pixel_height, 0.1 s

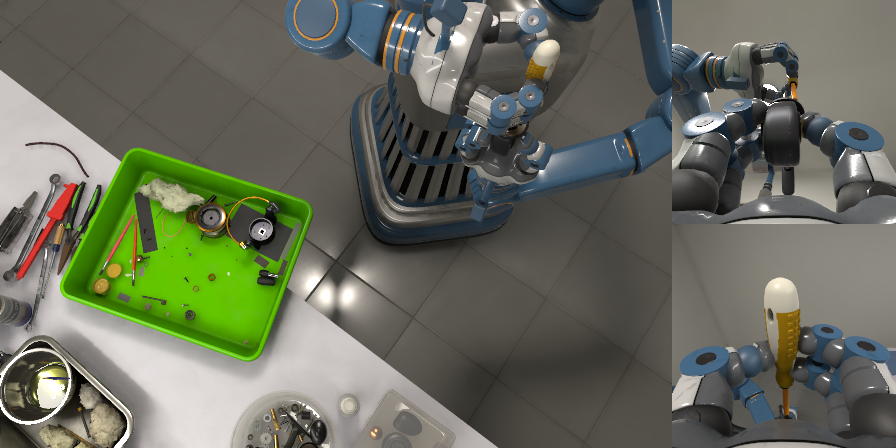R 189 436 288, 92 -9 -37, -34 23 -91, 12, tips 0 -18 107, 15 17 109, -15 16 108. L 209 590 305, -21 -98 -8, 87 -15 -48, 23, tips 0 23 115, 15 -22 117, -15 -22 117. Camera 901, 0 95 31, 100 0 0

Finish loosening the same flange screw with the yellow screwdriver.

R533076466502510501488t500509494i500490493m500493496 L506137313489445495485t500484491i492513493m510512494
